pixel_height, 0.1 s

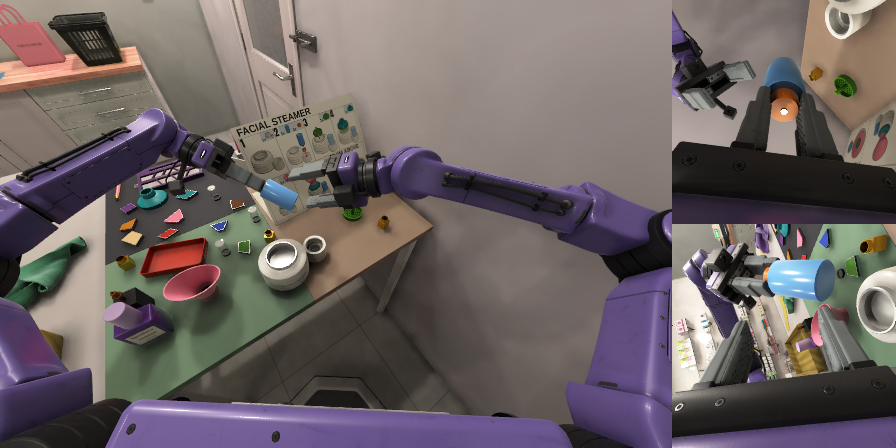R -63 304 349, -91 35 21, 35 93 -3, 65. L -178 331 396, 86 47 -19, -24 71 66, 28. Base. Camera 567, 0 77 64, 100 0 0

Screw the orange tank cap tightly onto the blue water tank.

R283190261551487510500 L238183245443478492495
